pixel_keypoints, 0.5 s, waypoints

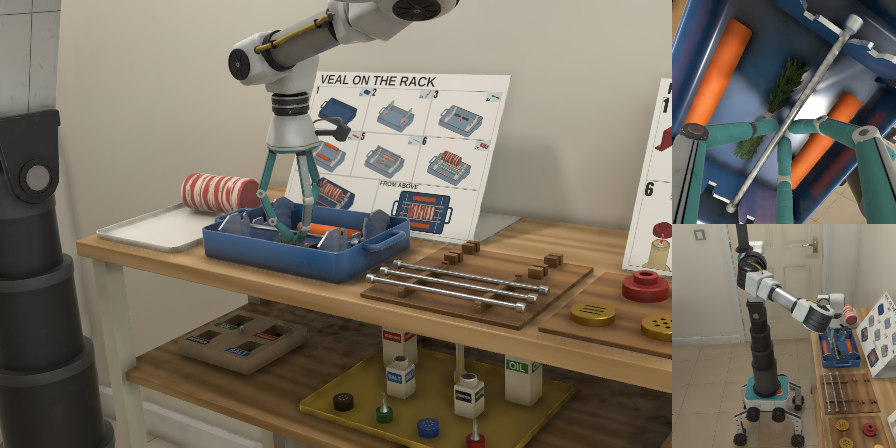R -64 17 1423, 4 95 30, -58 26 -77, 12, tips 0 -14 199, 9 6 198, -10 6 198. Base. Camera 1251, -6 -96 -28

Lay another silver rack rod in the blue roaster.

R456398498470498502451508493t500493500i508504501m492504501
